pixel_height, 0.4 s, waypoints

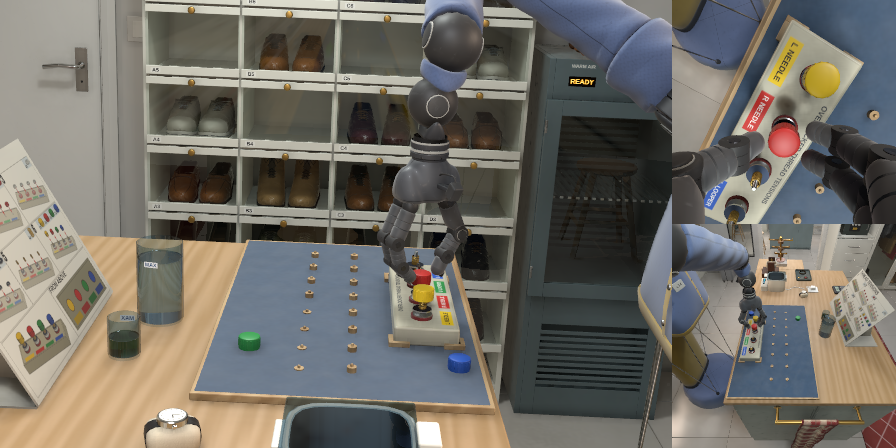R 159 507 1480, 0 100 0, -91 0 -41, 37, tips 0 -30 177, 15 30 178, -15 28 178. Camera 610, 1 29 96, 100 -4 0

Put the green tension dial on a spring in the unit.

R392255126501450500499t500500500i500499500m500501500
